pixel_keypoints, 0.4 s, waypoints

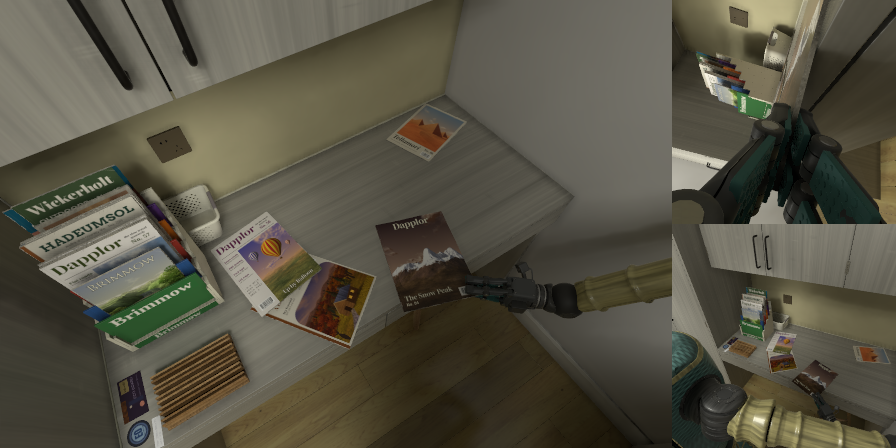R 359 165 952, -98 -13 17, 7 55 83, 3. Base. Camera 909, -7 -56 -83

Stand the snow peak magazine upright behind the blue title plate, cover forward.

R685596461637578457635582451
